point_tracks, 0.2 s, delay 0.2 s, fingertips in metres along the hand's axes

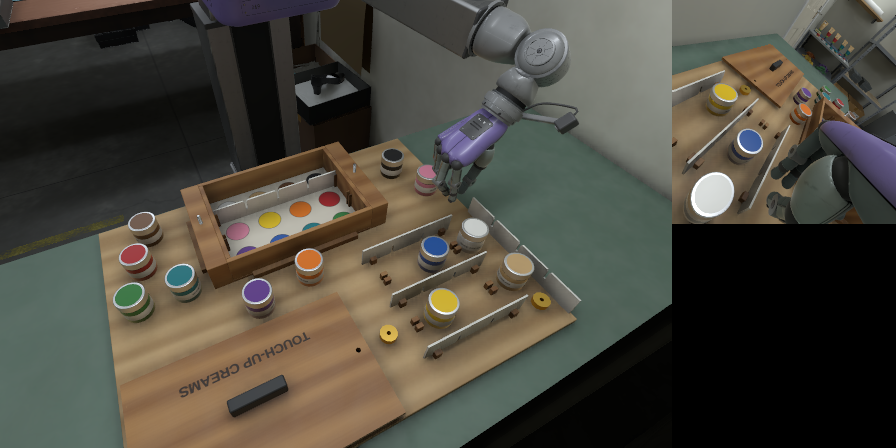R 208 -58 667, 0 66 75, -89 34 -29, 11, tips 15 34 122, 24 61 123, 6 60 122, -9 31 78, -18 32 70. Base. Camera 1384, 0 -66 -75
0: (473.6, 130.7, 0.578)
1: (462.4, 186.4, 0.672)
2: (447.9, 192.0, 0.663)
3 thumb: (0.015, 0.034, 0.122)
4 index: (0.024, 0.061, 0.123)
5 middle: (0.006, 0.060, 0.122)
6 ring: (-0.009, 0.031, 0.078)
7 little: (-0.018, 0.032, 0.070)
base: (0.000, 0.000, 0.000)

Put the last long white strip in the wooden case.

0: (476.2, 133.4, 0.579)
1: (464.3, 188.5, 0.673)
2: (450.0, 194.1, 0.664)
4 index: (0.024, 0.061, 0.122)
5 middle: (0.006, 0.061, 0.122)
6 ring: (-0.008, 0.031, 0.078)
base: (0.063, 0.052, 0.000)
